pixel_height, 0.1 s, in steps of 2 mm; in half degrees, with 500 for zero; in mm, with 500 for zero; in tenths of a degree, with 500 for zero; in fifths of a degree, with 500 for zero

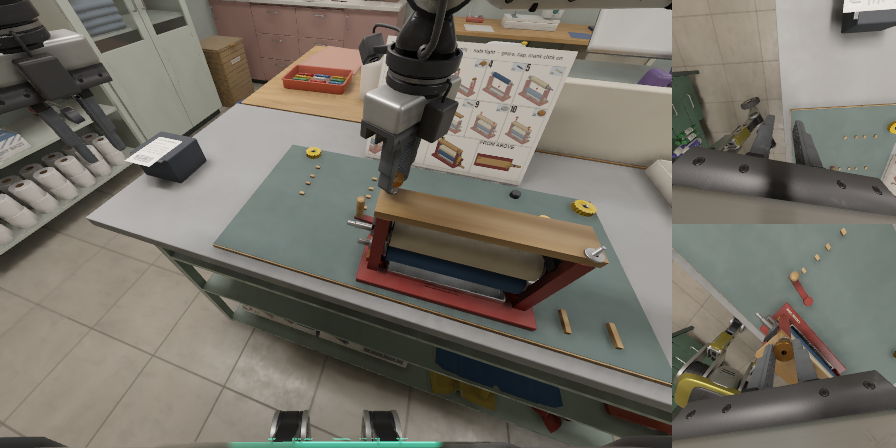R 83 220 274, -1 100 0, 74 0 68, 25. L -331 191 302, 0 100 0, 57 0 82, 26. Base. Head 0 50. Camera 1310, 0 77 64, 100 0 0

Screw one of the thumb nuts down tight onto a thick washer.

R392178542500500500475 L100146559 B500500500
